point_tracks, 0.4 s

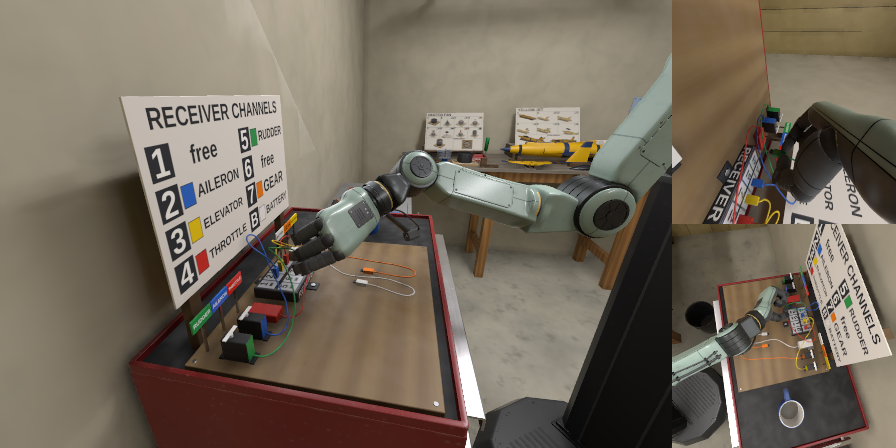R -68 67 540, -80 47 38, -28 28 -92, 0, tips 23 43 128, 25 69 131, 8 54 76, -14 52 67. Camera 345, -2 -92 -38
0: (352.7, 230.2, 0.494)
1: (298.5, 259.4, 0.549)
2: (294.0, 263.9, 0.531)
3: (0.023, 0.043, 0.128)
4: (0.025, 0.069, 0.131)
5: (0.008, 0.054, 0.076)
6: (-0.014, 0.052, 0.067)

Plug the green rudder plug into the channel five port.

0: (353.4, 244.9, 0.510)
1: (296.6, 266.7, 0.561)
2: (292.7, 272.0, 0.543)
3: (0.023, 0.045, 0.128)
4: (0.025, 0.066, 0.129)
5: (0.008, 0.053, 0.080)
6: (-0.014, 0.050, 0.071)
